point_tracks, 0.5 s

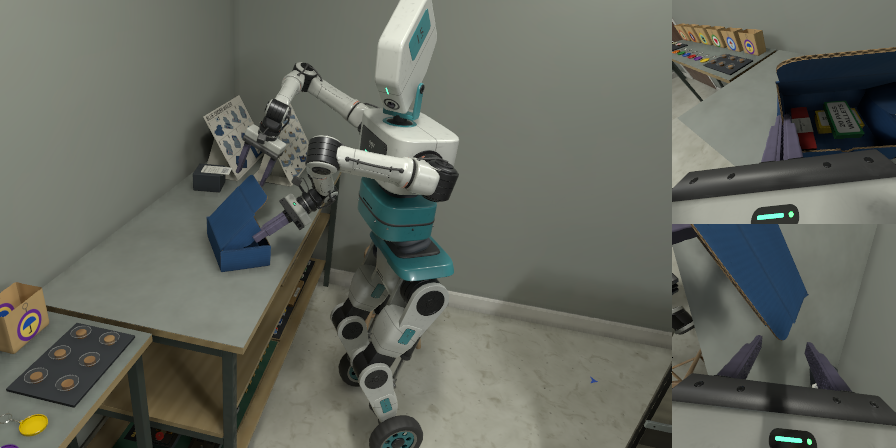R -287 -161 1667, -41 72 56, -85 -52 5, 80. L -244 39 1527, -83 56 -10, -42 -49 76, 2. Base. Camera 1663, 9 -88 -46
0: (261.4, 146.4, 1.599)
1: (262.3, 182.8, 1.664)
2: (237.3, 167.4, 1.669)
10: (288.5, 214.0, 1.539)
11: (254.9, 233.8, 1.535)
12: (257.1, 237.4, 1.519)
base: (0.000, 0.000, 0.000)

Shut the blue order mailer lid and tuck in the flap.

0: (252.3, 134.1, 1.550)
1: (258.7, 175.2, 1.576)
2: (228.3, 167.6, 1.531)
10: (288.2, 214.2, 1.538)
11: (255.0, 234.3, 1.536)
12: (256.9, 237.7, 1.520)
